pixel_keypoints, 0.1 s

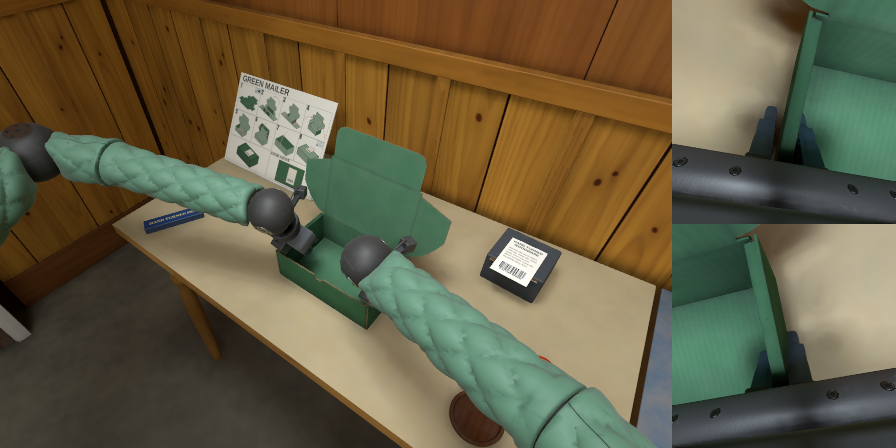R 108 152 814, 28 43 86, 79 41 -46, 9. L -78 54 926, 22 38 90, 79 47 -39, 18. Base. Camera 697, -2 -73 -69

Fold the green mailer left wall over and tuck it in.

R539581502546602499554609504 L451518520473545522463535518
